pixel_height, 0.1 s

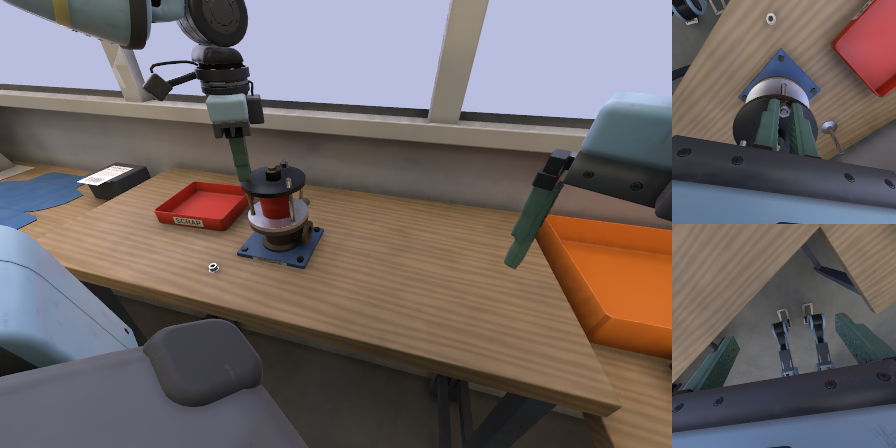R 196 151 128, 0 100 0, 70 0 -71, 110. L -154 190 418, 0 100 0, -27 0 96, 12. Camera 357, 0 58 81, 100 0 0

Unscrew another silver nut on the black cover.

R610290207 L243169168501479500515
